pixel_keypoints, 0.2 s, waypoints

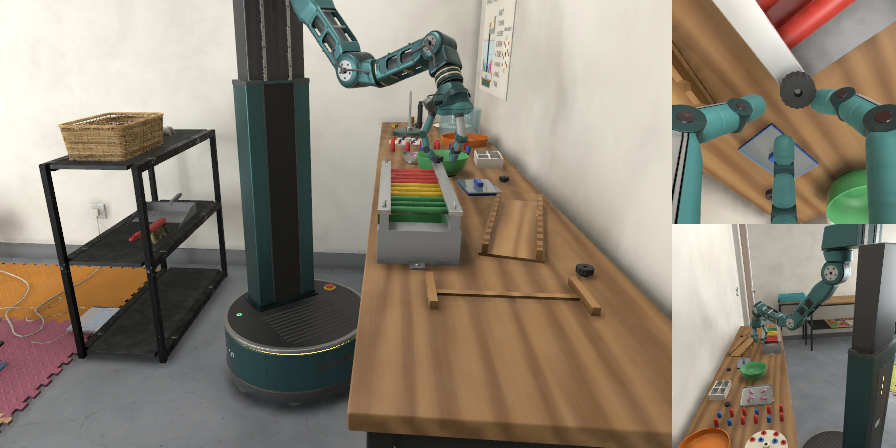R 258 -163 1175, 1 94 33, -31 -31 90, 39, tips 0 -26 152, 28 16 154, -22 13 153. Base. Camera 355, -1 -94 -33

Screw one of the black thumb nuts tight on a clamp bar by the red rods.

R605316495609399499595392492t500500500i490494497m500500500 B500500500
